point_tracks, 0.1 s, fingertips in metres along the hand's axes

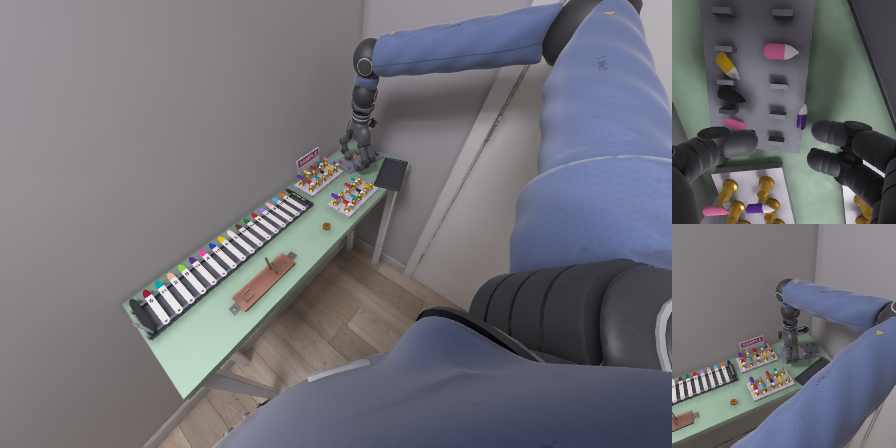R 71 -250 904, -7 58 81, 60 67 -43, 46, tips 0 -35 159, 15 34 160, -15 33 160. Base. Camera 570, 0 -64 -77
0: (357.0, 134.3, 0.807)
1: (347.4, 156.6, 0.919)
2: (357.9, 165.7, 0.890)
3 thumb: (0.000, -0.035, 0.159)
4 index: (0.015, 0.034, 0.160)
5 middle: (-0.015, 0.033, 0.160)
base: (0.000, 0.000, 0.000)

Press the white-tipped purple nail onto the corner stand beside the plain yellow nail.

0: (356.6, 134.3, 0.808)
1: (347.1, 156.7, 0.920)
2: (357.6, 165.8, 0.891)
5 middle: (-0.015, 0.034, 0.161)
